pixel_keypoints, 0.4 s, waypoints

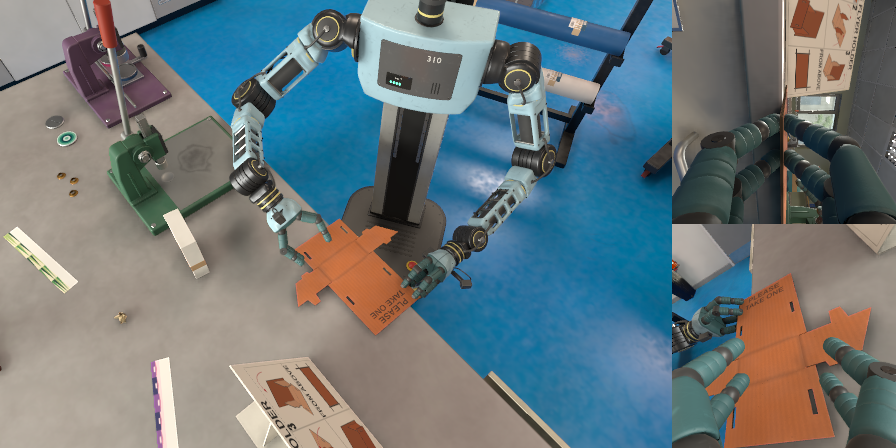R -55 54 1139, 65 74 19, -76 65 8, 68, tips 19 -42 131, 19 42 131, -19 42 132, -19 -41 131. L 181 159 1161, -75 55 -36, 0 -55 -84, 0, tips 19 5 130, 19 -8 131, -19 -8 131, -19 5 130. Base. Camera 1060, 1 -55 -84

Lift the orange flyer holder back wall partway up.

R433481526479521494450556514t500497500i500502500m500503500r500497500 L608546476575586476574591476t500476485i500534475m500533476r500469477 B500500500
